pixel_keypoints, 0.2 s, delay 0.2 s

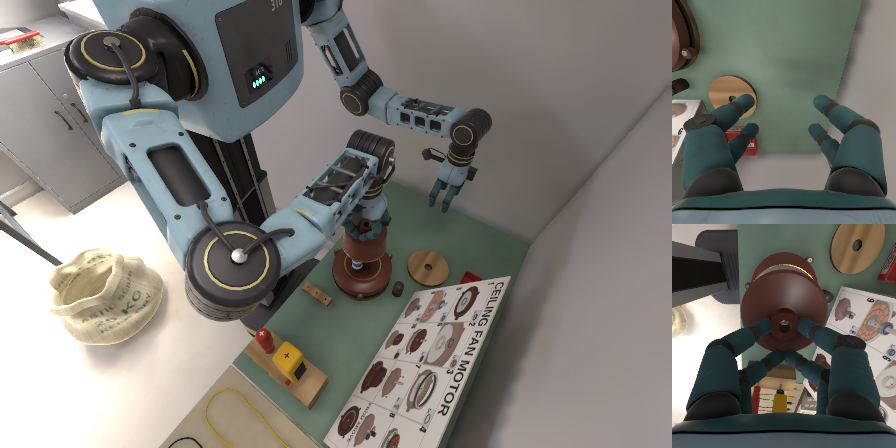R 61 14 695, 2 60 80, 90 34 -28, 23, tips 18 -19 131, 19 20 131, -19 7 127, -19 -7 127. L 299 -75 845, 2 61 79, 59 -65 48, 60, tips 18 38 131, 19 -39 131, -19 -38 131, -19 38 131. Base. Camera 1583, -2 -61 -79

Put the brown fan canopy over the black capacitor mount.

R527479565519523553531529559t500511497i500481493m500497499r500503499 L619408500612446498602470502t500500500i500500500m500501500r500499499 B500500500
